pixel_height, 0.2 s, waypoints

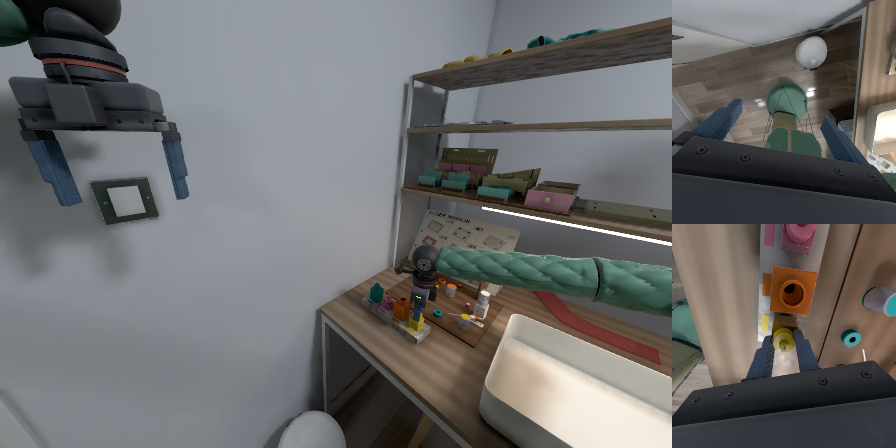R 274 545 594, 0 100 0, 51 0 86, 28. L -269 64 285, 0 100 0, 96 0 27, 110. Base. Camera 627, 0 35 94, 100 0 0

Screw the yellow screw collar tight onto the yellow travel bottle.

R417313082500523500492 L127191563500500500500 B500500500
